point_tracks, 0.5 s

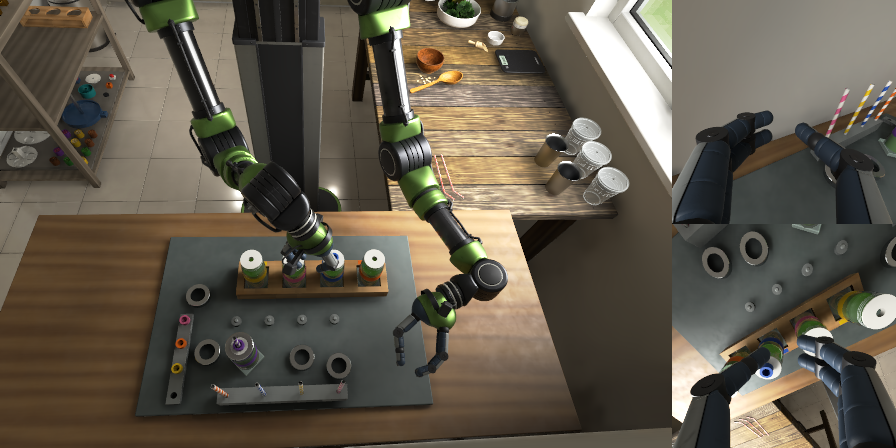R -55 84 818, -6 51 86, -92 -36 15, 29, tips 0 -24 145, 12 22 146, -12 22 146. L 151 278 761, -46 84 -28, -89 -43 19, 24, tips 0 21 146, 12 -20 147, -12 -20 147. Base. Camera 1808, 6 -51 -86
0: (309.0, 235.6, 0.715)
1: (319.6, 266.7, 0.814)
2: (298.6, 258.0, 0.822)
3: (0.000, -0.024, 0.145)
4: (0.012, 0.022, 0.146)
5: (-0.012, 0.022, 0.146)
10: (434.5, 308.0, 0.795)
11: (400.8, 357.1, 0.765)
12: (421.2, 368.0, 0.757)
13: (0.000, 0.021, 0.146)
14: (0.012, -0.020, 0.147)
15: (-0.012, -0.020, 0.147)
base: (0.000, 0.000, 0.000)

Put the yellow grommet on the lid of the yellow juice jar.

0: (240.3, 268.7, 0.661)
1: (260.5, 297.7, 0.761)
2: (238.5, 288.0, 0.768)
4: (0.012, 0.023, 0.146)
10: (434.5, 308.1, 0.795)
11: (400.8, 357.2, 0.765)
12: (421.2, 368.1, 0.757)
